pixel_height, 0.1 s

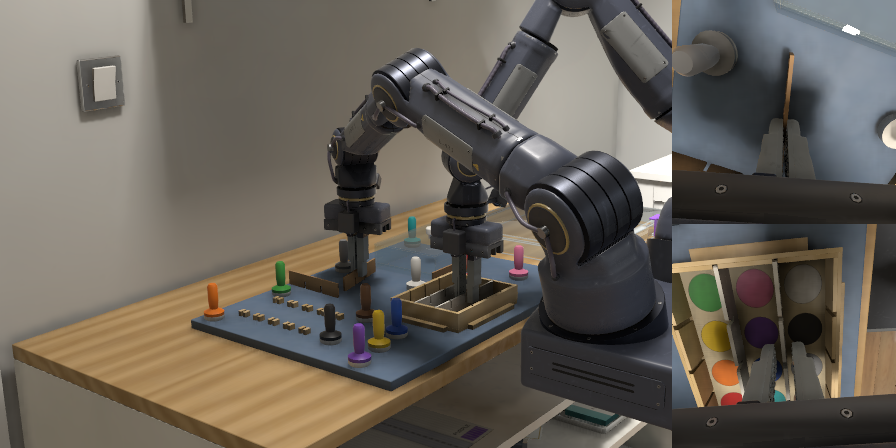R 194 528 1538, 0 100 0, 75 0 -66, 14. L 22 531 1701, 0 100 0, 89 0 -46, 2. Base. Camera 575, -1 25 97, 100 4 0

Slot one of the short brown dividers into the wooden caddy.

R473266087500500500497 L356249081500496500498
